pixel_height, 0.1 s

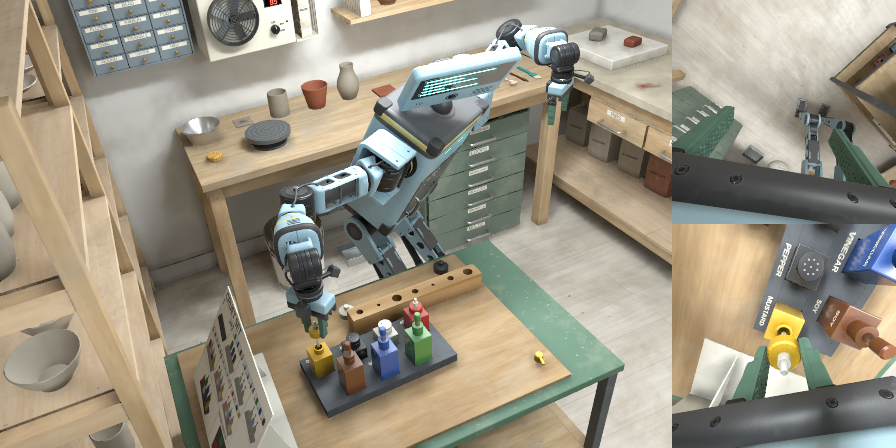R -161 1061 1050, 0 100 1, 86 1 -51, 35. L 660 960 1883, 0 100 0, -60 0 -80, 110. Base. Camera 1238, -6 58 81, 99 10 0

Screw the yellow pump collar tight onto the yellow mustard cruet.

R316335156500495500490 L557113278 B500500500
